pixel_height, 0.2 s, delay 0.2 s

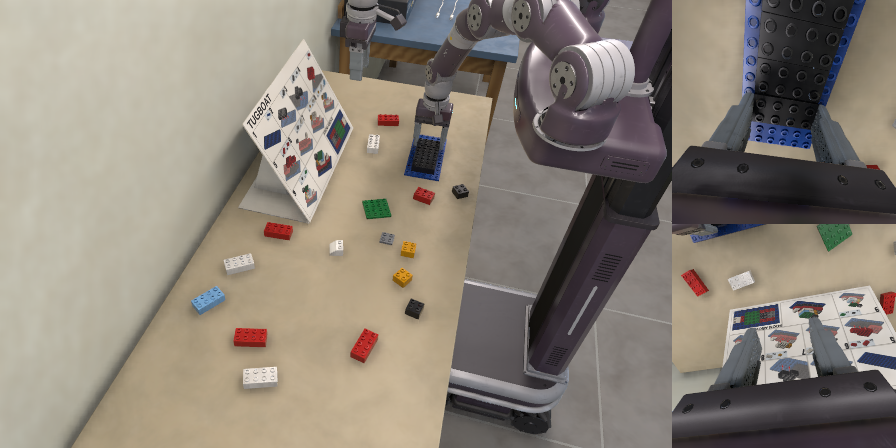R 67 647 1164, 0 100 0, -27 0 -96, 54. L 282 925 1255, 0 100 -1, -97 0 25, 62. Base. Camera 954, 1 71 71, 100 -2 0

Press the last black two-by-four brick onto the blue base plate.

R358067307500500500500 L428143021500500500489 B500500500
